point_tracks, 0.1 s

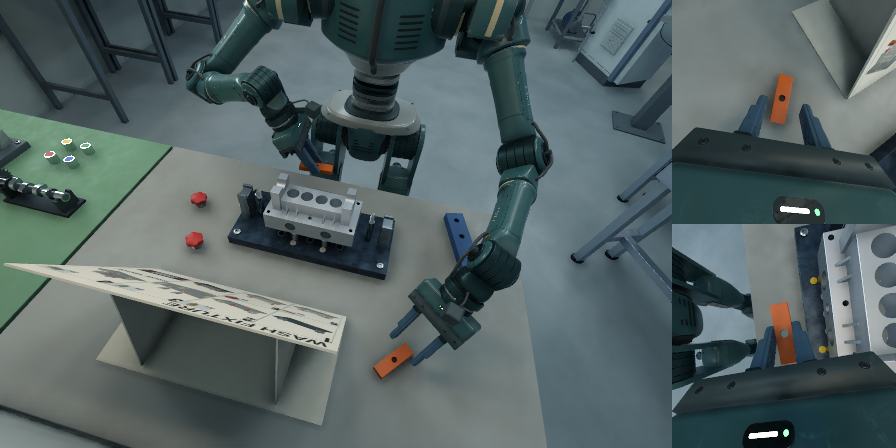R -49 -143 753, 48 62 62, -17 76 -62, 23. L 129 220 568, -57 74 36, -57 -67 49, 46. Base. Camera 618, 6 -62 -78
0: (285.8, 122.6, 0.678)
1: (316.4, 157.8, 0.766)
2: (312.6, 169.4, 0.739)
10: (452.6, 301.1, 0.525)
11: (394.2, 329.3, 0.584)
12: (418.8, 360.4, 0.552)
base: (0.000, 0.000, 0.000)

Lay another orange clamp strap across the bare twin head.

0: (260.1, 110.4, 0.658)
1: (293.3, 151.4, 0.738)
2: (290.9, 156.8, 0.726)
10: (452.3, 300.6, 0.525)
11: (394.1, 329.0, 0.584)
12: (418.7, 360.1, 0.552)
